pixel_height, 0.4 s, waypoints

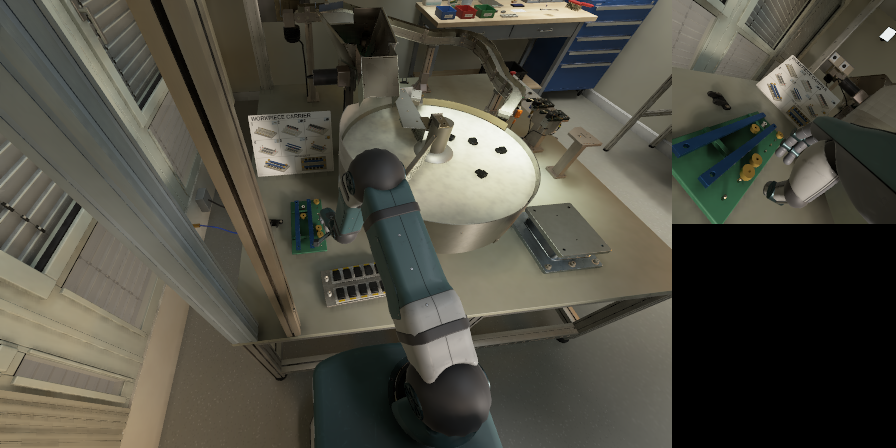R -37 821 633, -9 97 23, -28 -25 93, 36, tips 15 22 124, 24 72 125, 6 72 125. Base. Camera 919, 0 79 62, 100 0 0

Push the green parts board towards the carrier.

R305219077505489501501t500499500i500500500m500501500 B500500500
